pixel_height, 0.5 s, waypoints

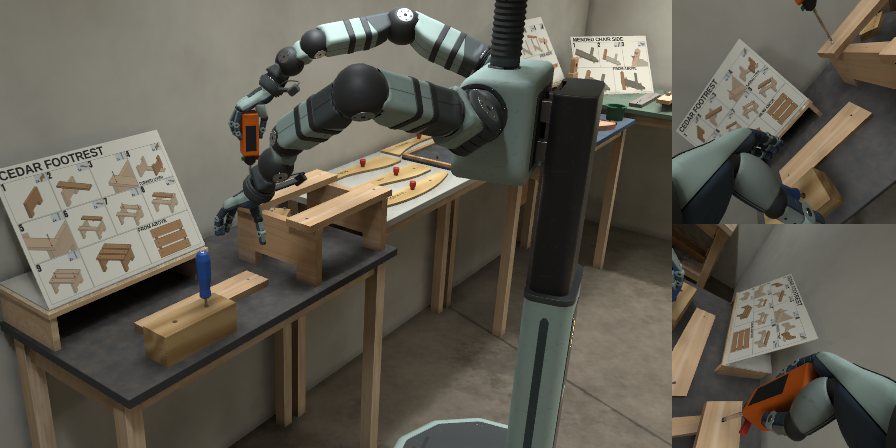R -201 490 1747, -3 100 -3, -98 -3 -21, 36, tips 8 15 104, 19 62 105, 5 64 105, -10 66 102. L -183 615 1426, 0 100 0, 84 1 -55, 81, tips 12 11 103, 17 -90 104, 3 -90 105, -11 -90 102. Base. Camera 832, 1 38 92, 100 -2 0

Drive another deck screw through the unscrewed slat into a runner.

R249139330500501498485t505539485i499477493m498488496r500495499 L242234216t500501500i500500500m500501500r500500500 B500500500
